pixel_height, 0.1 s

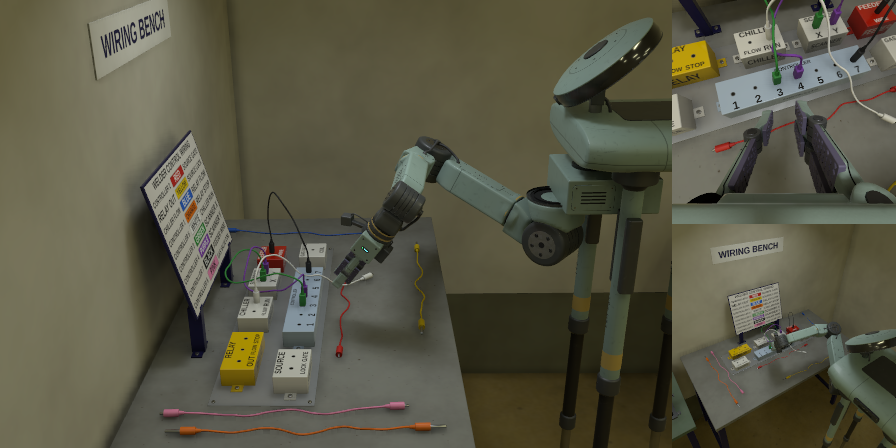R -9 752 1556, -54 80 24, 36 -4 93, 28. Base. Camera 877, -1 37 93, 100 3 0

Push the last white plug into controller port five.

R354273120496479478500 B500500500
